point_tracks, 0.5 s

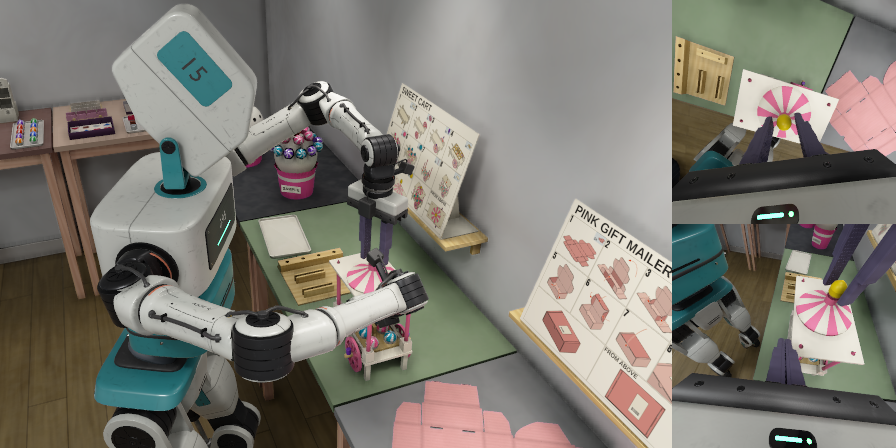R 51 188 1315, -28 26 92, 92 -19 34, 0. L 86 73 1383, -1 85 52, 75 35 -56, 40. Base. Camera 1054, 1 -85 -52
0: (378.5, 303.2, 1.204)
1: (354.5, 312.3, 1.311)
2: (363.0, 310.1, 1.318)
10: (375.8, 209.1, 1.320)
11: (384.0, 260.6, 1.366)
12: (363.0, 250.5, 1.399)
base: (0.000, 0.000, 0.000)

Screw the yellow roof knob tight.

0: (378.4, 303.2, 1.204)
1: (353.4, 312.6, 1.310)
2: (364.1, 309.8, 1.319)
10: (375.7, 209.8, 1.321)
11: (376.5, 258.0, 1.377)
12: (370.2, 254.2, 1.390)
